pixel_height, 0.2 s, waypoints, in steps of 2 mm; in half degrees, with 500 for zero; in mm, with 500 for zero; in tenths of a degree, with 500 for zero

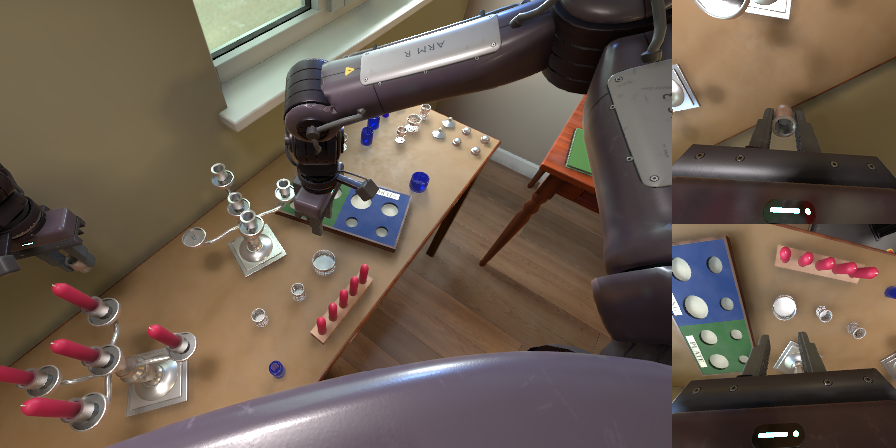R -26 518 352, 0 100 0, -38 0 -92, 35. L -470 518 261, 0 100 0, -95 0 -30, 25. Base. Camera 1499, 0 83 55, 100 0 0

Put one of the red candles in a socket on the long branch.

R338243479500454500500 L084241512499491500475 B500500500
